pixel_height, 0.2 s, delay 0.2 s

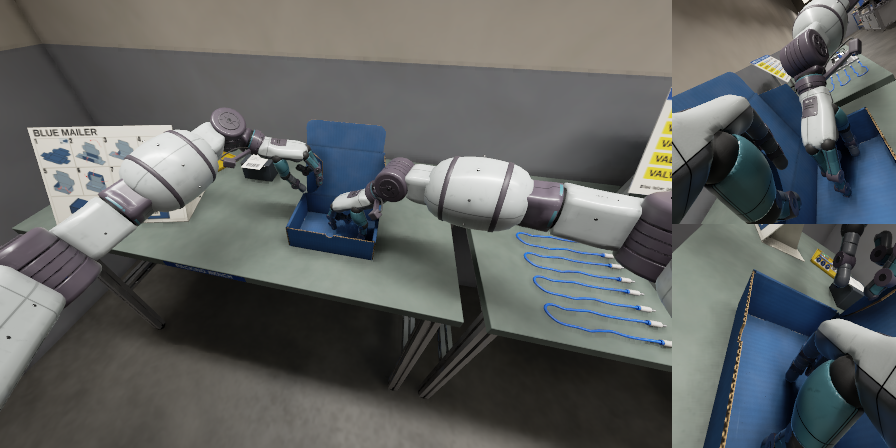R 33 562 546, 0 100 0, -84 0 54, 49, tips 21 10 153, 20 105 155, 9 54 90. L -77 432 615, 41 91 4, -91 41 -5, 17, tips 22 -32 153, 23 -84 155, 8 -55 93. Base. Camera 585, 0 70 72, 100 0 0

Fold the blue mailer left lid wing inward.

R346233012497500497496t500502500i501499500m500500494 L301191151499498509501t500500500i500500500m501500500 B500500500
